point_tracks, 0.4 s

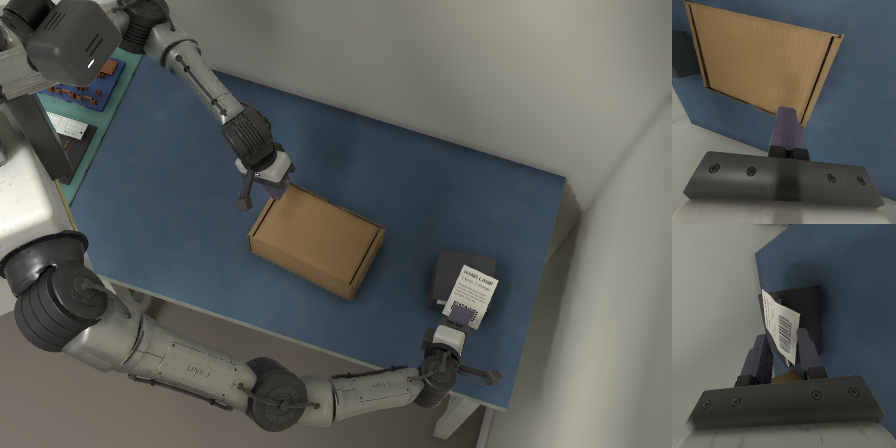R 243 190 1760, 40 -57 72, -7 76 64, 32. L -113 -69 1772, 29 54 79, -84 -25 48, 0. Base. Camera 1780, 4 -38 -92
0: (439.8, 361.5, 1.674)
1: (461.3, 310.5, 1.743)
2: (457.1, 329.0, 1.777)
10: (255.7, 151.0, 1.677)
11: (273.4, 186.6, 1.777)
12: (281.6, 189.0, 1.767)
base: (0.000, 0.000, 0.000)

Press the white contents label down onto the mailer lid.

0: (433.8, 361.0, 1.678)
1: (461.4, 313.0, 1.745)
2: (454.0, 330.2, 1.780)
